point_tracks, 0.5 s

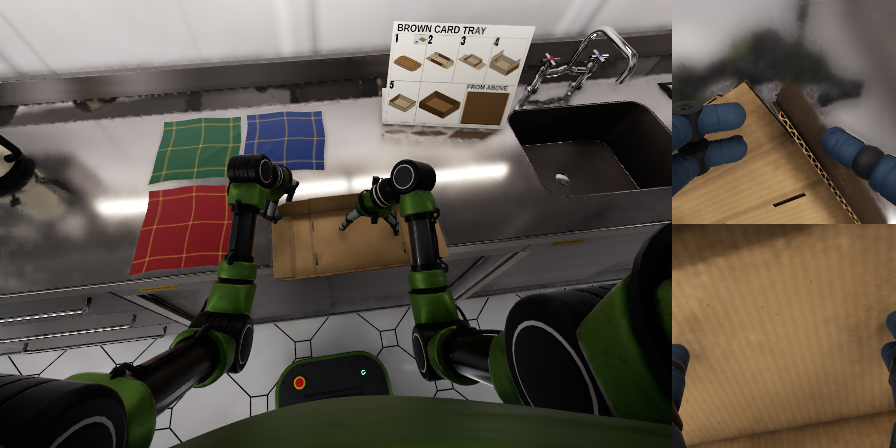R 93 9 842, 0 49 87, 100 3 -1, 126, tips 0 -75 146, 12 74 147, -12 74 147. L -154 -41 875, -4 55 84, 52 -70 48, 44, tips 0 31 130, 12 -30 131, -12 -30 131. Base. Camera 773, 0 -48 -88
0: (373.4, 202.8, 0.738)
1: (342.2, 225.7, 0.843)
2: (395.0, 227.1, 0.841)
3: (0.000, -0.075, 0.146)
4: (0.012, 0.074, 0.147)
5: (-0.012, 0.074, 0.147)
10: (276.3, 181.4, 0.774)
11: (288.2, 201.5, 0.890)
12: (274.7, 216.6, 0.859)
13: (0.000, 0.031, 0.130)
14: (0.012, -0.030, 0.131)
15: (-0.012, -0.030, 0.131)
base: (0.000, 0.000, 0.000)

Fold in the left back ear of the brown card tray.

0: (372.9, 205.6, 0.749)
1: (342.2, 227.7, 0.855)
2: (394.3, 229.1, 0.853)
3: (0.000, -0.074, 0.146)
10: (276.9, 184.2, 0.782)
11: (288.6, 203.8, 0.898)
12: (275.3, 218.8, 0.867)
13: (0.000, 0.031, 0.129)
14: (0.012, -0.030, 0.130)
